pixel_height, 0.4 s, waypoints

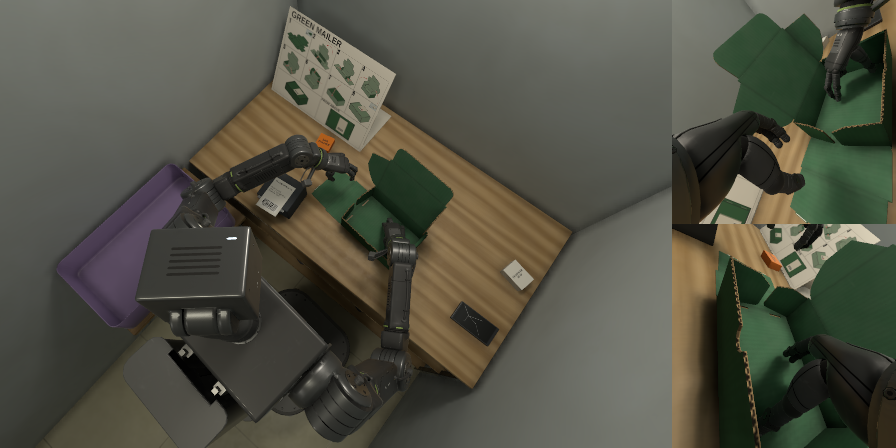R 171 1180 343, 0 100 0, 0 0 100, 81, tips 13 -10 103, 20 88 104, 5 88 106, -8 34 56, -18 33 50. L 25 1084 513, 14 99 1, -99 14 -9, 45, tips 13 -11 104, 20 -68 106, 5 -68 105, -8 -34 55, -18 -33 50. Base. Camera 1223, 1 95 32, 100 -1 0

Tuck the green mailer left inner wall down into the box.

R384240019499500500500t500500501i500500500m500500500r500500500l500500499 L340175140500500500499t500500500i500501499m500500500r500500501l500500501 B500500500
